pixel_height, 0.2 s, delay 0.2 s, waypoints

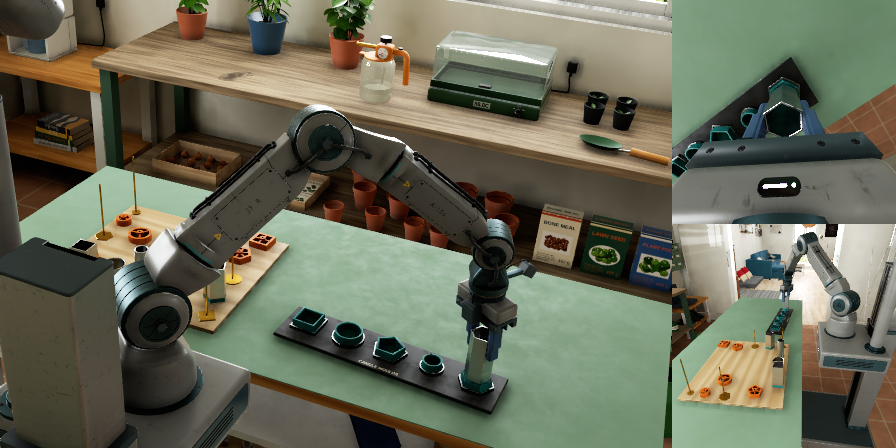R 329 946 1253, 8 100 4, 54 -1 -84, 43. Base. Camera 1047, 3 49 87, 100 -6 0

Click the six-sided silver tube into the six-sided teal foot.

R481349091502500500490 B500500500
